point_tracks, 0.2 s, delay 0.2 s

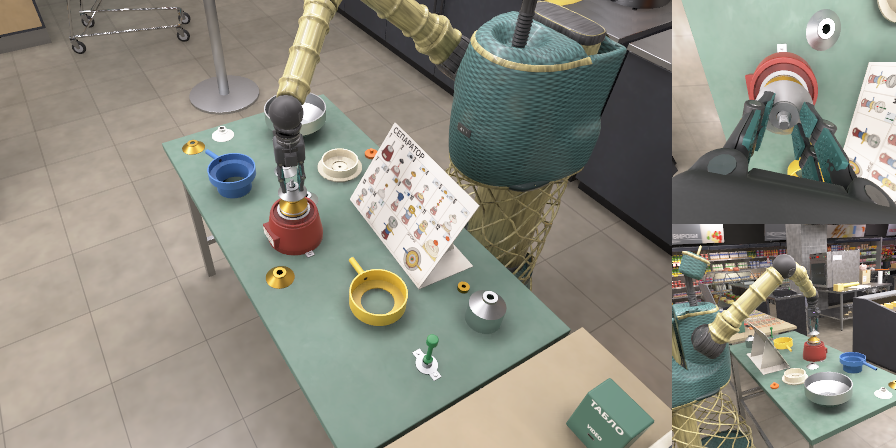R -126 -119 1491, 0 71 71, 98 -13 13, 35. Base. Camera 1192, 0 -70 -71
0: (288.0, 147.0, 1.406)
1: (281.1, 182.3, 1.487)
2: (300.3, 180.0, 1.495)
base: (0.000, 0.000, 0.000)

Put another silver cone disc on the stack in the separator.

0: (289.1, 158.7, 1.434)
1: (283.4, 192.6, 1.516)
2: (299.8, 190.6, 1.523)
